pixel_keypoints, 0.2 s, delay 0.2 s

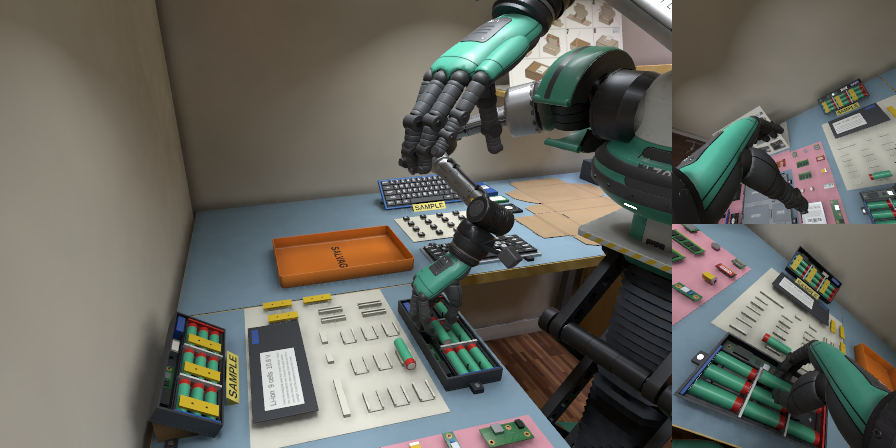R 186 188 778, 12 92 39, -98 17 -10, 13, tips 15 31 124, 25 59 126, 7 60 125, -10 43 56, -22 42 51. L 130 -80 467, 3 91 41, 90 -20 39, 96, tips 15 12 123, 21 -106 124, 4 -106 125, -13 -107 122, -28 -104 102. Base. Camera 531, -3 -91 -41

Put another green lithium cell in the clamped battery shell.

R598560495611643496590649495t500499500i500501500m500501500r500500500l501500500 L627210500 B500500500
